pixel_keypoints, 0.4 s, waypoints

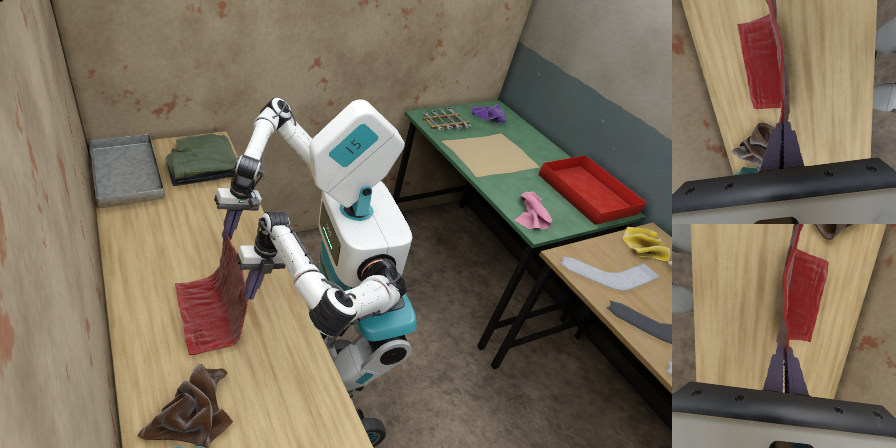R -345 34 1602, -35 77 54, -85 -3 -52, 4. L -245 198 1431, -35 77 54, 85 2 52, 3. Base. Camera 2134, 11 -75 -66

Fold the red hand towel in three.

R407480519407523523397525521 L432567522427610523422611527 B500500500
